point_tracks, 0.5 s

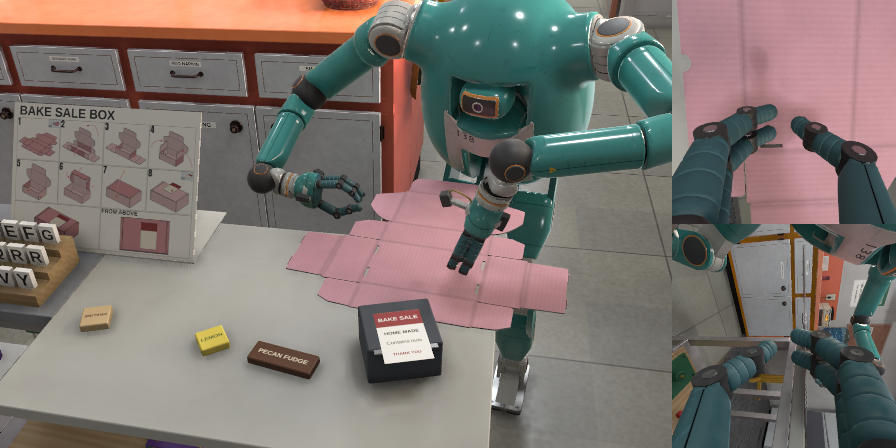R 46 -52 1632, 95 24 -20, 8 -81 -58, 13, tips 0 -16 146, 12 14 147, -12 15 146. L 230 66 1302, -24 72 65, 36 -55 75, 13, tips 0 15 145, 12 -15 147, -12 -15 146. Base. Camera 1600, -5 -83 -55
0: (306.2, 188.6, 1.657)
1: (354.2, 206.3, 1.642)
2: (355.6, 194.6, 1.623)
3: (0.000, -0.016, 0.146)
4: (0.012, 0.014, 0.147)
5: (-0.012, 0.015, 0.146)
10: (484.0, 211.3, 1.224)
11: (461.6, 253.7, 1.314)
12: (457.5, 264.3, 1.289)
13: (0.000, 0.015, 0.145)
14: (0.012, -0.015, 0.147)
15: (-0.012, -0.015, 0.146)
base: (0.000, 0.000, 0.000)

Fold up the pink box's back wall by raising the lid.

0: (307.1, 202.8, 1.684)
1: (355.7, 207.1, 1.648)
2: (352.8, 194.8, 1.631)
5: (-0.012, 0.014, 0.146)
10: (490.4, 228.1, 1.192)
11: (447.8, 262.4, 1.277)
12: (455.7, 277.3, 1.260)
13: (0.000, 0.015, 0.146)
14: (0.012, -0.014, 0.147)
15: (-0.012, -0.015, 0.147)
